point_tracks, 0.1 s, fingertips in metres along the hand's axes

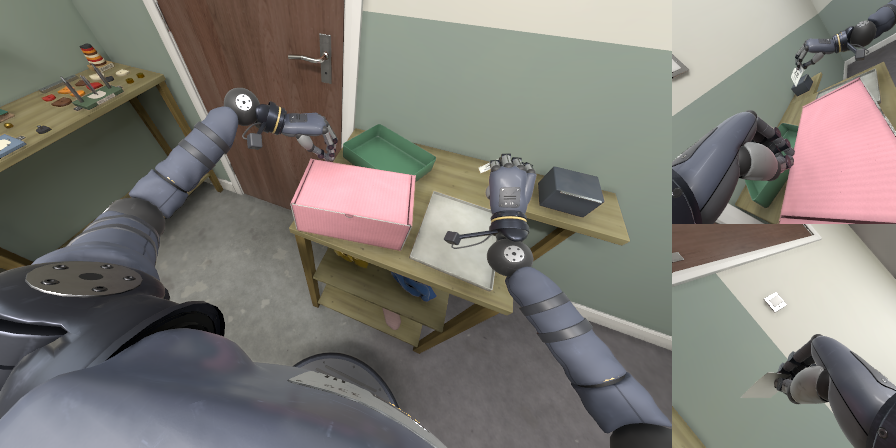R 373 -131 566, 37 -56 74, -20 -83 -53, 0, tips 16 45 124, 20 54 126, 4 50 124, -12 47 121, -28 50 109. L -21 -176 626, 42 48 77, -90 33 28, 0, tips 15 -43 124, 21 -54 126, 4 -50 126, -13 -51 122, -28 -53 110. Base. Camera 584, 0 -58 -82
0: (501.9, 190.6, 0.477)
1: (494.0, 170.8, 0.571)
2: (495.2, 162.7, 0.561)
3 thumb: (0.016, 0.045, 0.124)
4 index: (0.020, 0.054, 0.126)
5 middle: (0.004, 0.050, 0.124)
6 ring: (-0.012, 0.047, 0.121)
7 little: (-0.028, 0.050, 0.109)
10: (302.6, 116.8, 0.534)
11: (323.4, 156.5, 0.629)
12: (330.3, 153.3, 0.624)
13 thumb: (0.015, -0.043, 0.124)
14 index: (0.021, -0.054, 0.126)
15 middle: (0.004, -0.050, 0.126)
16 ring: (-0.013, -0.051, 0.122)
17 little: (-0.028, -0.053, 0.110)
base: (0.000, 0.000, 0.000)

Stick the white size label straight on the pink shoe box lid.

0: (476.2, 190.0, 0.477)
1: (470.5, 171.4, 0.573)
2: (471.7, 163.2, 0.563)
3 thumb: (0.015, 0.059, 0.118)
4 index: (0.019, 0.039, 0.119)
5 middle: (0.005, 0.047, 0.122)
6 ring: (-0.012, 0.046, 0.121)
7 little: (-0.028, 0.049, 0.109)
10: (302.5, 116.7, 0.534)
11: (323.3, 156.5, 0.629)
12: (330.2, 153.3, 0.623)
13 thumb: (0.015, -0.047, 0.123)
14 index: (0.021, -0.051, 0.125)
15 middle: (0.004, -0.049, 0.125)
